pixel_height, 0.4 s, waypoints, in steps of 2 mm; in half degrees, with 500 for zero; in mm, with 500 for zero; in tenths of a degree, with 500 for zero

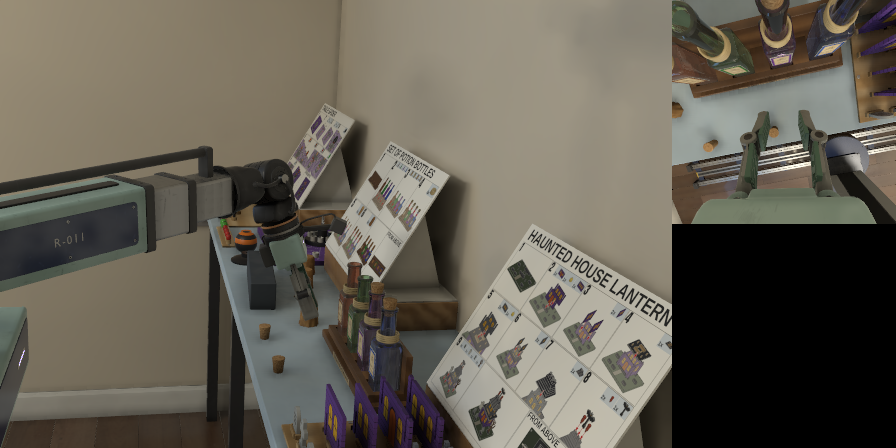R -19 493 1363, 36 93 1, 4 -1 -100, 37. Base. Camera 1429, 1 25 97, 100 -5 0

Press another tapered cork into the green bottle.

R280330439495481542500 B500500500
